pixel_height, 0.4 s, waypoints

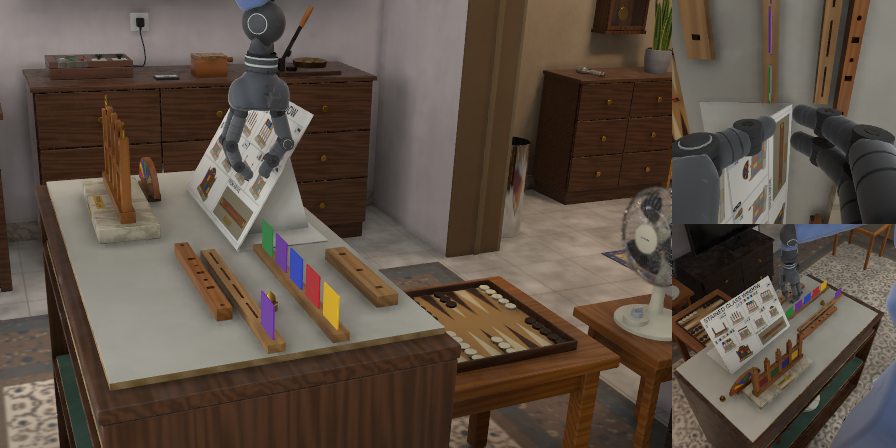R -134 421 1475, -5 100 -1, -93 -5 -37, 15, tips 0 -19 176, 15 18 178, -15 18 178. Base. Camera 610, 1 34 94, 100 -4 0

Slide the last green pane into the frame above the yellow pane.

R267207114500499498501t500500500i500500500m500500500
